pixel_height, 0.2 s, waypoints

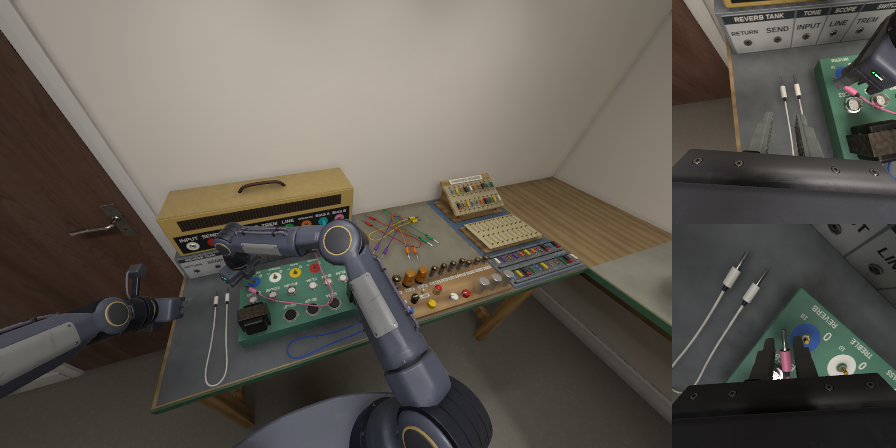R -299 638 433, -12 99 6, 50 0 87, 22. L -414 554 311, -3 80 60, 100 0 5, 28. Base. Head -16 41. Camera 726, 0 66 75, 100 0 0

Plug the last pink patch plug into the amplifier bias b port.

R249283098506500509500 L180303172 B500500500 E501500
